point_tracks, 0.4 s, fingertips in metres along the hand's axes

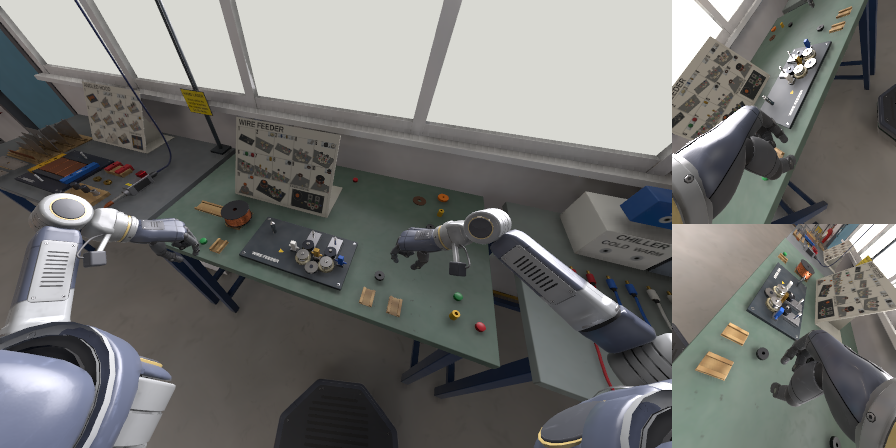R 194 109 630, 0 65 76, -89 -34 29, 20, tips 15 22 124, 15 71 125, 6 43 74, -10 40 66, -22 39 60. L -400 84 600, 0 66 75, -84 41 -35, 11, tips 14 -28 124, 15 -66 125, 6 -43 74, -10 -40 66, -21 -40 59. Base. Head 6 49. Camera 639, 0 -66 -75
0: (415.8, 235.8, 0.539)
1: (411.0, 264.5, 0.625)
2: (397.1, 258.9, 0.636)
3 thumb: (0.015, 0.022, 0.124)
4 index: (0.015, 0.071, 0.125)
5 middle: (0.006, 0.043, 0.074)
6 ring: (-0.010, 0.040, 0.066)
7 little: (-0.022, 0.039, 0.060)
10: (159.1, 225.3, 0.510)
11: (179.4, 257.0, 0.595)
12: (192.0, 251.7, 0.606)
13 thumb: (0.014, -0.028, 0.124)
14 index: (0.015, -0.066, 0.125)
15 middle: (0.006, -0.043, 0.074)
16 ring: (-0.010, -0.040, 0.066)
17 little: (-0.021, -0.040, 0.059)
base: (0.000, 0.000, 0.000)
head: (0.098, 0.850)

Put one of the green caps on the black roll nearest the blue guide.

0: (459.5, 247.7, 0.518)
1: (448.7, 276.4, 0.602)
2: (433.7, 269.5, 0.615)
6 ring: (-0.010, 0.041, 0.065)
7 little: (-0.021, 0.039, 0.059)
10: (159.1, 225.2, 0.510)
11: (179.3, 257.0, 0.595)
12: (192.0, 251.6, 0.606)
13 thumb: (0.015, -0.028, 0.124)
15 middle: (0.006, -0.044, 0.074)
16 ring: (-0.010, -0.040, 0.065)
head: (0.097, 0.850)
